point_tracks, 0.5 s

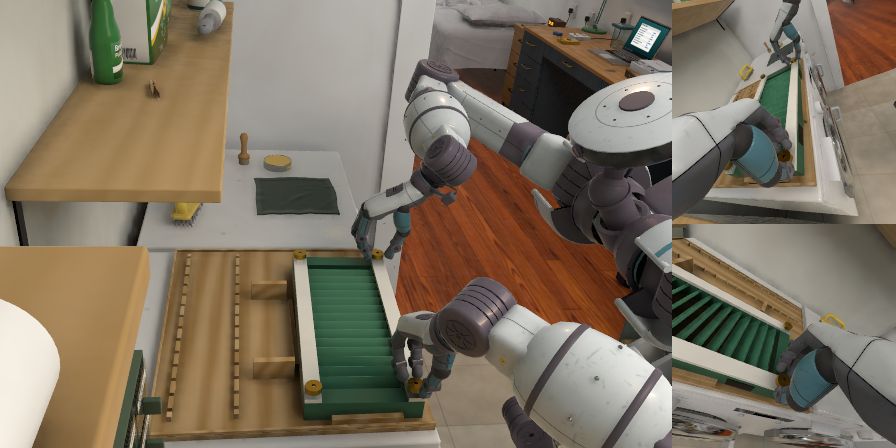R 94 57 1458, -10 86 49, -99 -13 2, 25, tips 21 35 153, 34 81 154, 9 81 155. L 136 255 1100, -8 86 50, 47 48 -74, 24, tips 21 -36 153, 34 -78 154, 9 -83 155. Base. Camera 825, 7 -87 -48
0: (385.8, 200.6, 1.399)
1: (388.2, 250.4, 1.458)
2: (367.8, 247.6, 1.459)
3: (0.021, 0.035, 0.153)
4: (0.034, 0.081, 0.154)
5: (0.009, 0.081, 0.155)
10: (428.6, 320.7, 1.039)
11: (425.0, 386.7, 1.084)
12: (410.1, 369.4, 1.116)
13: (0.021, -0.036, 0.153)
14: (0.034, -0.078, 0.154)
15: (0.009, -0.083, 0.155)
base: (0.000, 0.000, 0.000)

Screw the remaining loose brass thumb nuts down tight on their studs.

0: (384.4, 198.4, 1.404)
1: (385.1, 245.0, 1.474)
2: (369.1, 250.9, 1.444)
3: (0.021, 0.034, 0.153)
4: (0.034, 0.082, 0.154)
5: (0.009, 0.083, 0.154)
10: (429.7, 318.4, 1.043)
11: (430.4, 381.0, 1.095)
12: (403.1, 371.9, 1.107)
13: (0.021, -0.035, 0.152)
14: (0.034, -0.080, 0.154)
15: (0.009, -0.083, 0.154)
